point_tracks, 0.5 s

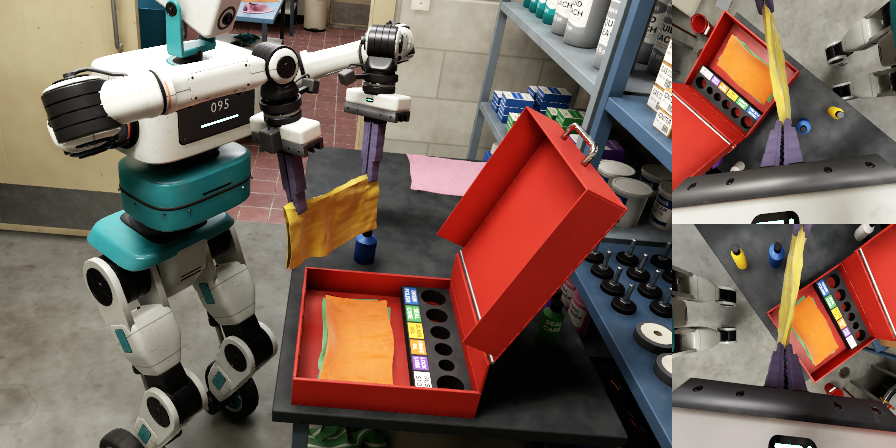R -69 -34 1091, 11 85 51, 73 28 -62, 2. L 68 -99 1225, -8 94 32, -73 -28 62, 2. Base. Camera 780, 9 -86 -51
0: (286.5, 143.0, 1.030)
1: (292.3, 202.7, 1.098)
2: (300.9, 205.9, 1.084)
10: (375.0, 114.7, 1.186)
11: (364.6, 172.8, 1.232)
12: (373.1, 175.4, 1.218)
base: (0.000, 0.000, 0.000)

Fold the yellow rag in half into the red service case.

0: (285.8, 143.2, 1.029)
1: (292.1, 203.1, 1.096)
2: (299.8, 205.9, 1.084)
10: (374.9, 114.9, 1.185)
11: (365.1, 173.2, 1.230)
12: (372.6, 175.4, 1.218)
base: (0.000, 0.000, 0.118)
